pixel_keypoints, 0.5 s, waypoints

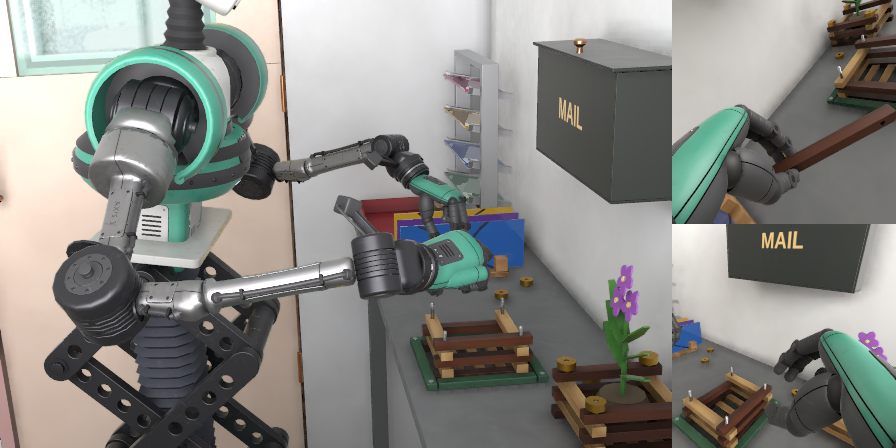R 156 73 1202, 15 47 87, 84 -52 13, 32, tips 15 23 125, 24 71 126, 6 70 125, -10 40 66, -22 39 59. L 205 36 1666, 12 99 2, -82 8 56, 8, tips 16 -35 124, 23 -58 125, 7 -57 125, -10 -43 56, -22 -42 51. Base. Camera 641, -4 -96 -29

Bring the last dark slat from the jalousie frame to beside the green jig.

R611518500597596500631562501t500500500i500500500m500500500r500500499l500500500 L624498491614592498623595500t502483494i499509496m499507496r500500500l500500500 B500500500
